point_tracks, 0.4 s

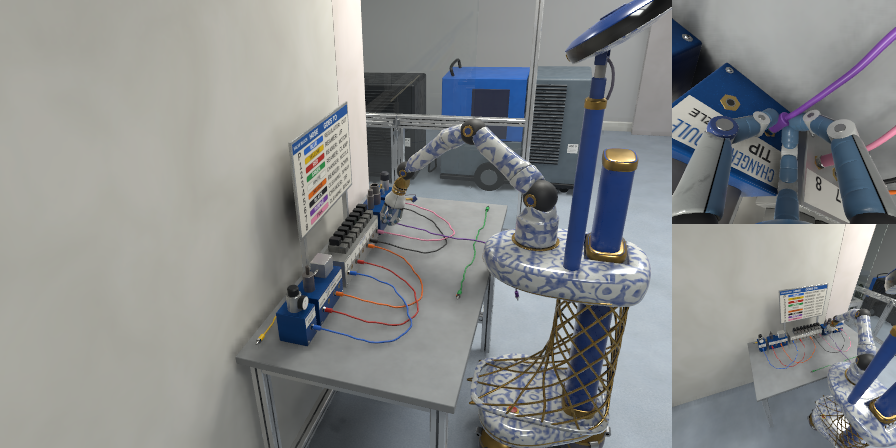R 223 -12 2327, -23 81 54, -17 51 -84, 8, tips 0 -15 146, 9 9 144, -1 9 141. Base. Camera 1928, -7 -89 -45
0: (395.4, 196.9, 2.262)
1: (387.5, 218.5, 2.339)
2: (386.8, 221.9, 2.315)
3: (0.000, -0.015, 0.146)
4: (0.009, 0.009, 0.144)
5: (-0.001, 0.009, 0.141)
base: (0.000, 0.000, 0.000)

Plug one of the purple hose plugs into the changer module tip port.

0: (396.4, 196.7, 2.259)
1: (388.3, 217.2, 2.344)
2: (387.3, 222.9, 2.304)
3: (0.000, 0.016, 0.125)
4: (-0.022, -0.013, 0.115)
5: (0.020, -0.012, 0.117)
